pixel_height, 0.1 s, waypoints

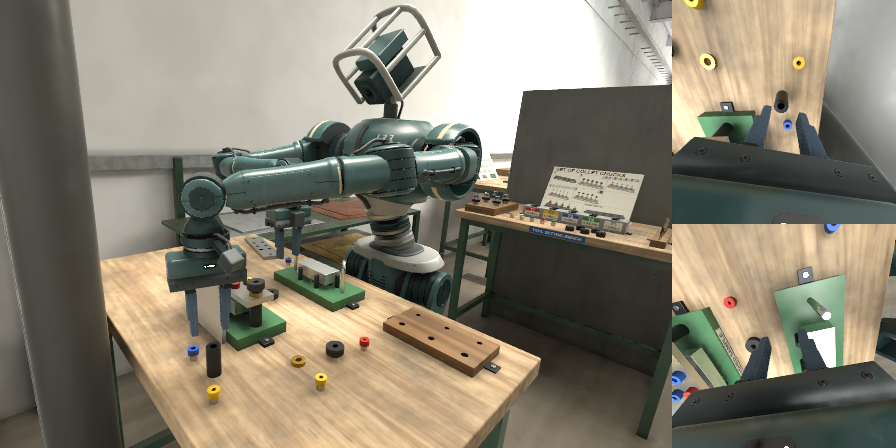R -108 307 888, 0 100 -1, 72 1 69, 38. L -186 307 522, 1 100 0, -88 1 -48, 36. Base. Camera 402, 1 25 97, 100 -5 0

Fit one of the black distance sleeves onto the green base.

R265248097500500499497 L209322095 B499500500
